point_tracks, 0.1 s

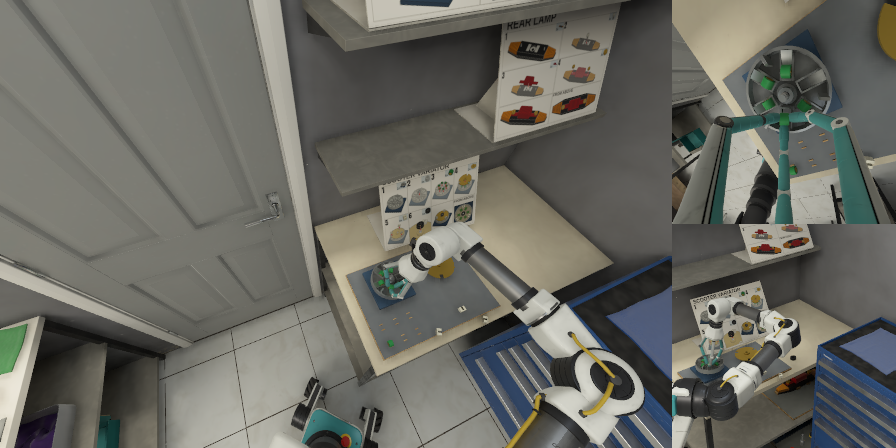R 187 212 868, -20 54 82, 77 61 -21, 12, tips 0 -12 199, 11 7 199, -9 5 199. Base. Camera 919, 0 -58 -82
0: (406.0, 272.4, 0.770)
1: (386.9, 283.1, 0.871)
2: (394.6, 289.4, 0.865)
3: (0.000, -0.012, 0.199)
4: (0.011, 0.007, 0.199)
5: (-0.009, 0.005, 0.199)
base: (0.000, 0.000, 0.000)

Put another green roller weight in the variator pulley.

0: (405.7, 272.9, 0.772)
1: (388.0, 284.6, 0.872)
2: (392.9, 288.5, 0.868)
3: (0.000, -0.003, 0.196)
4: (-0.001, -0.002, 0.194)
5: (0.002, -0.001, 0.194)
